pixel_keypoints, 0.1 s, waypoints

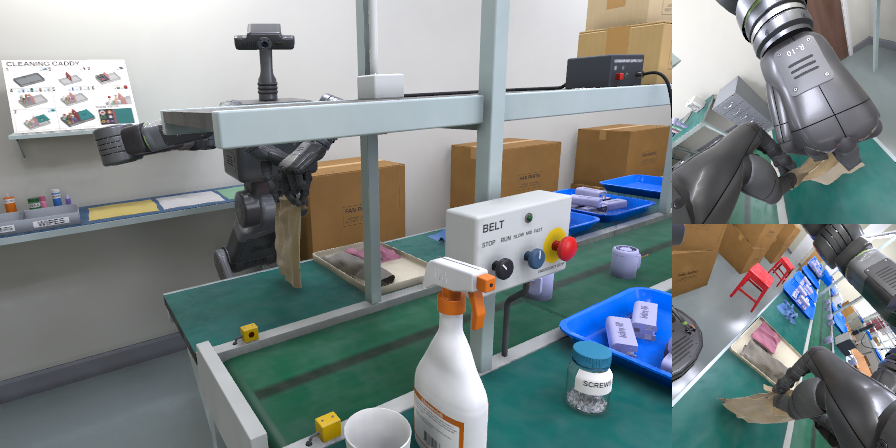R -135 -70 1147, 12 98 14, 87 -17 46, 0, tips 14 34 126, 23 47 124, 9 51 127, -10 43 56, -22 42 51. L -93 -54 1075, 2 95 32, 81 -20 55, 0, tips 16 -31 124, 23 -45 124, 7 -45 124, -10 -43 56, -22 -42 51. Base. Camera 461, -5 -96 -27

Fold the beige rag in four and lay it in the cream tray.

R443365493445439497453437496t503524492i498494498m497488494r500500500l501499502 L462367494467444497459446497t501483495i498506498m498506496r500500500l500500500 B500501500
